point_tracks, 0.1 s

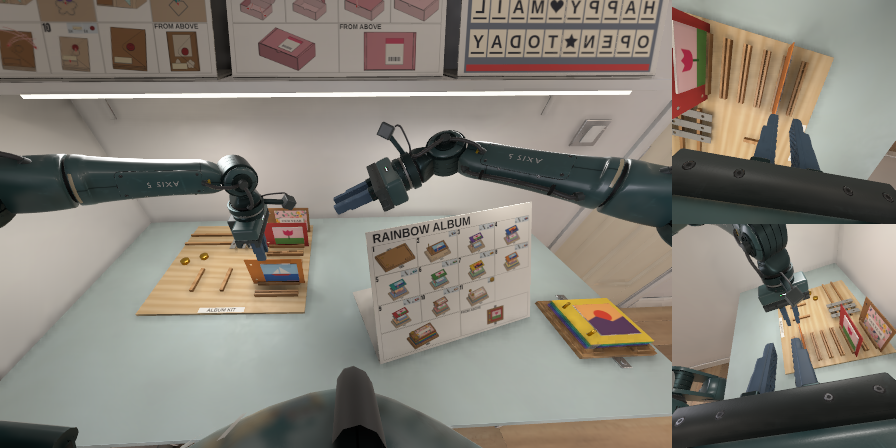R 10 -41 450, -88 40 27, -2 -59 81, 20. L -180 69 547, 1 76 65, 5 65 -76, 16. Base. Head 4 39. Camera 558, 0 -78 -63
0: (396.8, 175.7, 0.418)
1: (340.3, 208.0, 0.434)
2: (339.6, 197.8, 0.466)
10: (248.5, 212.4, 0.469)
11: (259.8, 256.7, 0.534)
12: (262.6, 245.7, 0.561)
base: (0.000, 0.000, 0.000)
head: (0.068, 0.681)

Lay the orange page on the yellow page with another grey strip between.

0: (390.3, 175.8, 0.429)
1: (335.7, 207.4, 0.448)
2: (335.2, 196.9, 0.478)
10: (247.2, 211.6, 0.475)
11: (257.9, 255.4, 0.540)
12: (261.3, 244.6, 0.567)
head: (0.068, 0.678)
